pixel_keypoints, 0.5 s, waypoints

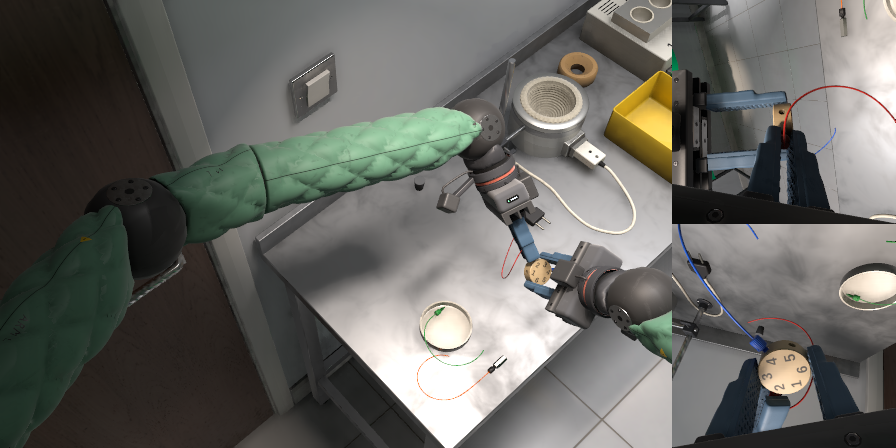R 312 74 1122, -37 -12 92, -49 87 -8, 39. L 292 41 1119, 45 85 26, -6 -26 96, 7. Camera 1190, -6 -53 -85

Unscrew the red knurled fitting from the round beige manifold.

R757594500711551499696593500 L660437500686533506694545493
